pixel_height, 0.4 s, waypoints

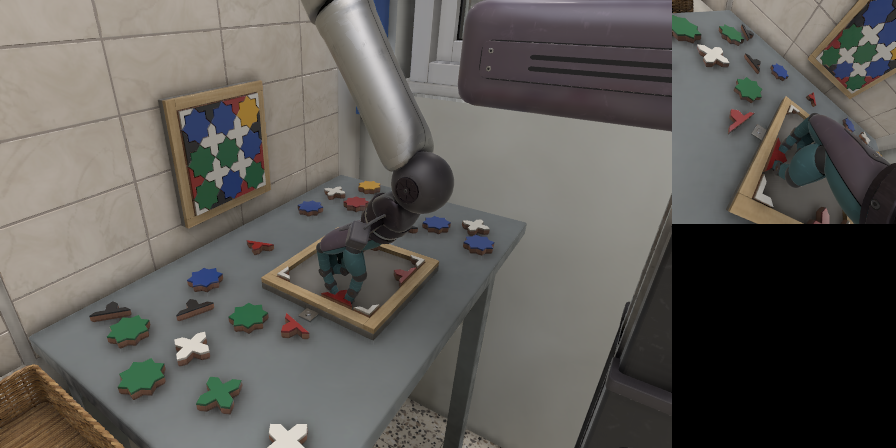R 6 418 566, 0 100 0, -80 0 60, 4, tips 15 32 124, 16 58 125, 7 45 63, -10 43 56, -22 42 51. Base. Camera 449, 0 47 89, 100 1 0

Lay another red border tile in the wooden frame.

R340291031500500500502t500498500i500502500m500500500r500499501l501499501
